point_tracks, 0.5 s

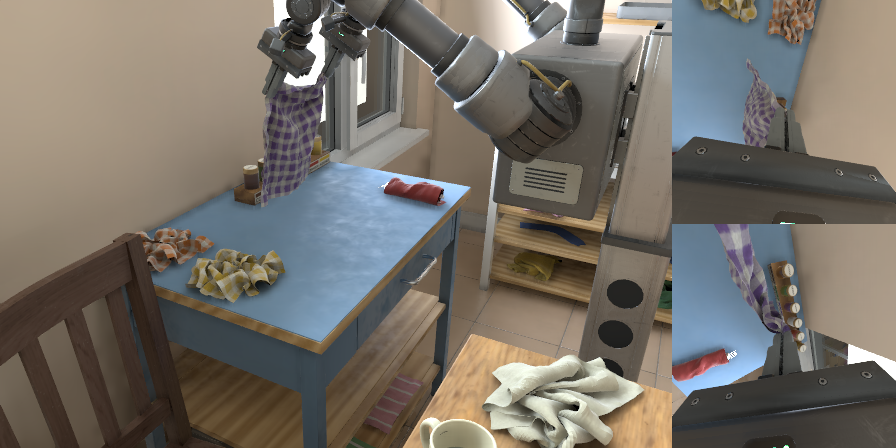R -20 -379 1446, -43 68 60, -76 -63 17, 2. L -142 -287 1255, -43 68 59, -76 -63 18, 2. Base. Camera 1385, -1 -90 -43
0: (348.2, 27.3, 1.373)
1: (330.2, 72.5, 1.444)
2: (323.5, 67.3, 1.448)
10: (290.3, 40.9, 1.183)
11: (265.2, 86.4, 1.257)
12: (272.8, 92.5, 1.253)
base: (0.000, 0.000, 0.000)

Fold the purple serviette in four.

0: (347.8, 27.7, 1.374)
1: (329.6, 72.7, 1.444)
2: (323.5, 67.9, 1.448)
10: (289.6, 41.7, 1.184)
11: (265.1, 87.5, 1.257)
12: (272.0, 93.0, 1.254)
